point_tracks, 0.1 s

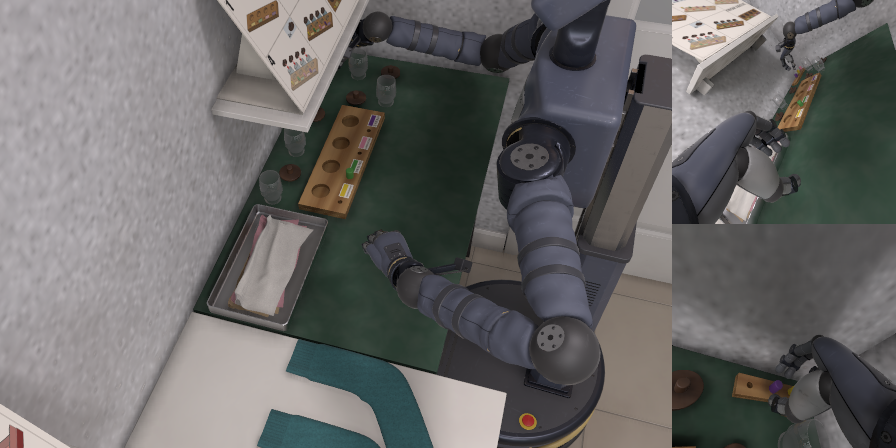R -19 -437 1952, -15 49 86, -80 -57 19, 30, tips 15 24 124, 24 69 125, 6 69 125, -10 41 66, -21 39 60. L 112 74 1477, -6 32 95, 31 91 -29, 40, tips 15 -19 124, 21 -74 125, 4 -74 126, -13 -75 122, -28 -77 110. Base. Camera 1372, -5 -61 -79
0: (334.5, 29.1, 1.850)
1: (335.3, 66.2, 1.947)
2: (320.6, 56.3, 1.957)
3: (0.015, 0.024, 0.124)
4: (0.024, 0.069, 0.125)
5: (0.006, 0.069, 0.125)
6: (-0.010, 0.041, 0.066)
7: (-0.021, 0.039, 0.060)
10: (398.4, 241.8, 1.364)
11: (394.7, 272.7, 1.469)
12: (385.0, 245.6, 1.486)
13: (0.015, -0.019, 0.124)
14: (0.021, -0.074, 0.125)
15: (0.004, -0.074, 0.126)
16: (-0.013, -0.075, 0.122)
17: (-0.028, -0.077, 0.110)
base: (0.000, 0.000, 0.000)

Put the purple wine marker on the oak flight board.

0: (332.2, 25.8, 1.877)
1: (333.2, 62.3, 1.975)
2: (318.8, 52.3, 1.985)
5: (0.006, 0.070, 0.125)
7: (-0.021, 0.039, 0.059)
10: (398.4, 241.9, 1.364)
11: (394.7, 272.7, 1.469)
12: (385.0, 245.7, 1.486)
13: (0.015, -0.020, 0.124)
15: (0.004, -0.074, 0.125)
17: (-0.027, -0.076, 0.109)
